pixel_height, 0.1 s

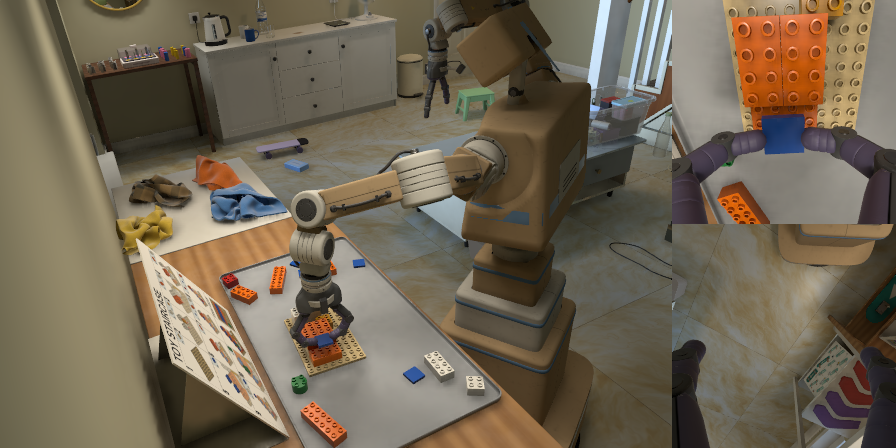R 279 542 1652, 0 100 0, -57 0 -82, 126, tips 0 -74 146, 0 74 147. L -86 756 833, 0 100 0, 94 0 35, 25, tips 0 21 130, 0 -21 130. Base. Camera 814, -4 50 87, 100 8 0

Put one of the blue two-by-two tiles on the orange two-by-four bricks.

R436106272500500500500i500500500 L323344048500500500485t500485492i500524486 B500500500
